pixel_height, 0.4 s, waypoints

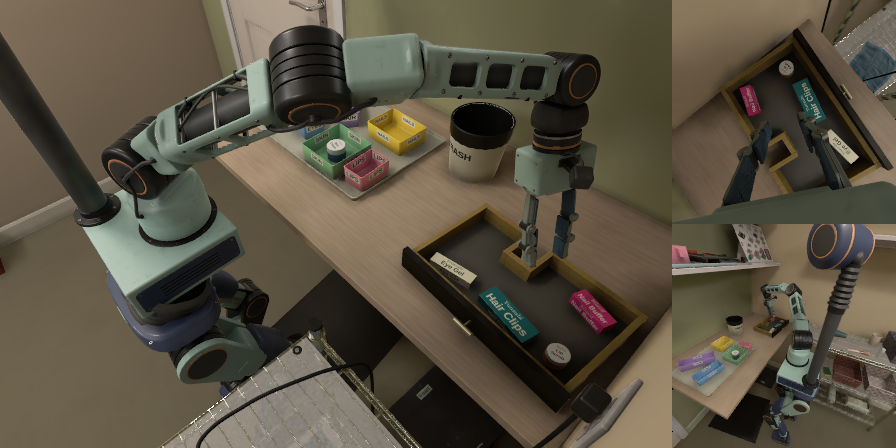R 317 572 452, 9 95 -31, -96 0 -28, 48. Base. Camera 712, -5 73 68, 100 7 0

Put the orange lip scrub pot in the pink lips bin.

R567323097481476493503 B500500500
